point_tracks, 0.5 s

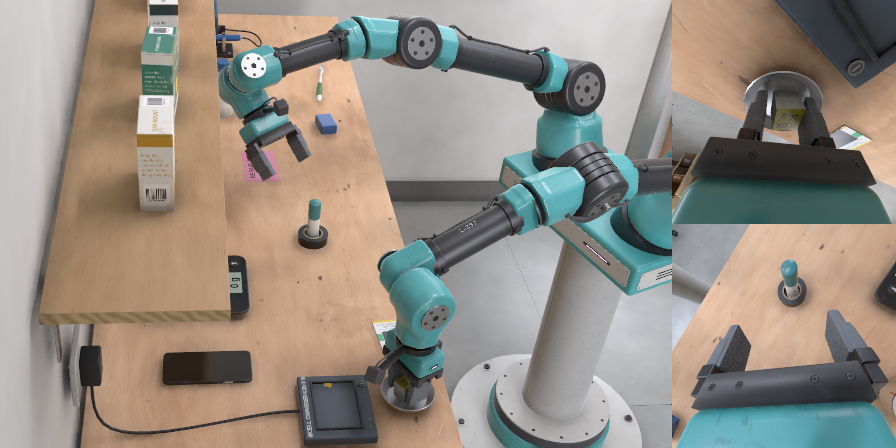R -104 -124 1966, 49 87 3, -66 40 -63, 94. L 121 275 1630, -9 80 59, -58 -52 62, 39. Camera 1200, 8 -80 -59
0: (254.9, 110.8, 1.962)
1: (303.1, 152.3, 2.002)
2: (264.2, 172.4, 1.930)
10: (416.4, 333.5, 1.559)
11: (395.8, 374.7, 1.649)
12: (417.7, 396.6, 1.612)

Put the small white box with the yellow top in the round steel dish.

0: (254.8, 110.9, 1.962)
1: (303.1, 152.3, 2.002)
2: (264.2, 172.4, 1.930)
10: (422.4, 312.3, 1.536)
11: (399.9, 353.8, 1.628)
12: (425.3, 378.5, 1.586)
